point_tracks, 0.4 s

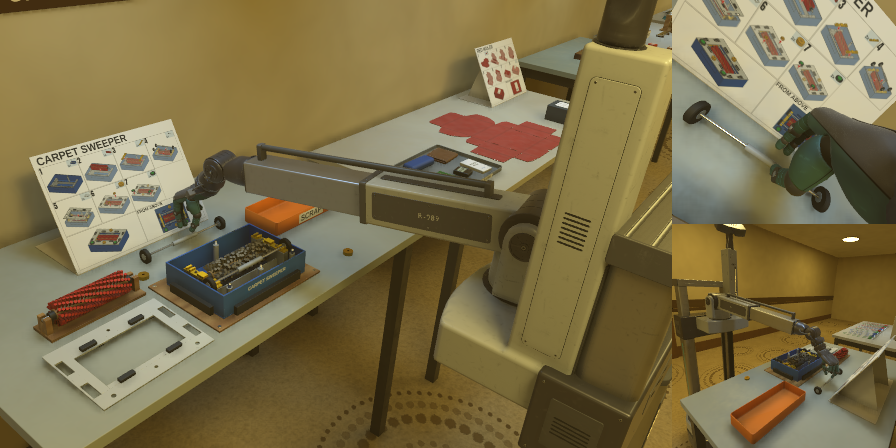R -395 3 1737, -9 88 46, -79 -34 51, 22, tips 15 30 122, 23 66 123, 7 66 123, -8 31 78, -18 33 70. Base. Camera 912, 8 -88 -48
0: (185.6, 182.9, 1.682)
1: (191.6, 226.8, 1.727)
2: (181.1, 221.4, 1.748)
3: (0.015, 0.030, 0.122)
4: (0.023, 0.066, 0.123)
5: (0.007, 0.066, 0.123)
6: (-0.008, 0.031, 0.078)
7: (-0.018, 0.033, 0.070)
base: (0.000, 0.000, 0.000)

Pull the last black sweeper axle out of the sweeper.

0: (188.9, 164.8, 1.636)
1: (197.4, 209.4, 1.685)
2: (184.7, 205.8, 1.699)
3: (0.015, 0.029, 0.122)
4: (0.023, 0.065, 0.123)
5: (0.007, 0.065, 0.123)
